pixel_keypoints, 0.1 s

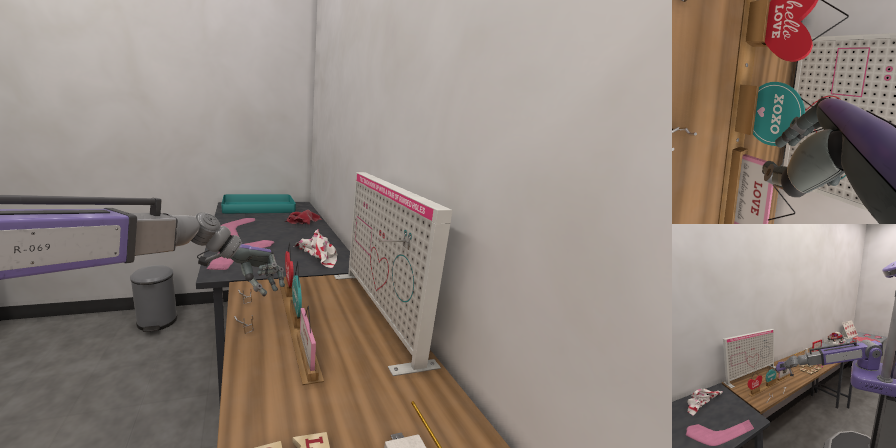R -179 172 888, 51 83 -24, 59 -13 79, 30, tips 21 30 122, 21 68 123, 4 83 123, -8 25 75, -17 29 66. Base. Camera 567, 6 -96 -29

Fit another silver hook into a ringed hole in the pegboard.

R406551531415611529428606518t500501500m500501500r500500500l501500501 B500500500
